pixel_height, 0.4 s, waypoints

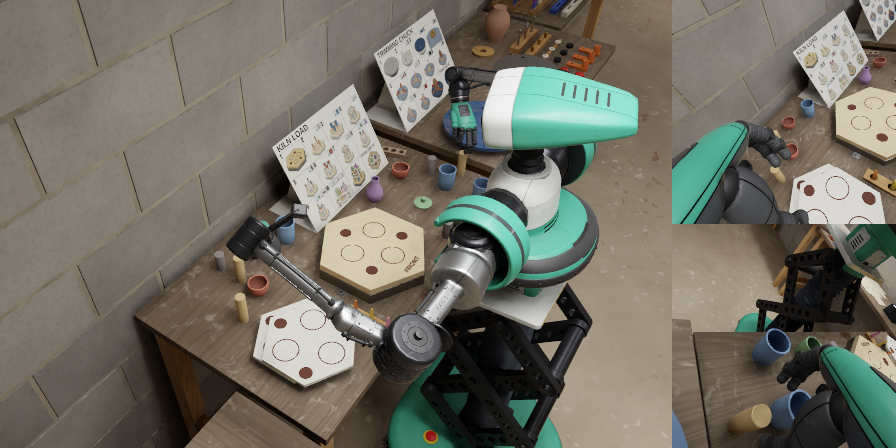R 405 1189 1640, 0 100 0, 18 0 -98, 56, tips 15 12 124, 24 83 125, 6 82 125, -10 40 66, -21 39 59. L -129 934 894, 31 94 13, 42 -1 -91, 56, tips 15 -12 124, 24 -83 125, 6 -82 125, -10 -40 66, -22 -39 59. Base. Camera 1322, -1 68 73, 100 1 0

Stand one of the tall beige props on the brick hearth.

R463147111500500500490t500505500i500495500m500495500r500500500l500500500 L277256388500500500501t500500500i500500500m500500500r500500500l500500500 B500500500
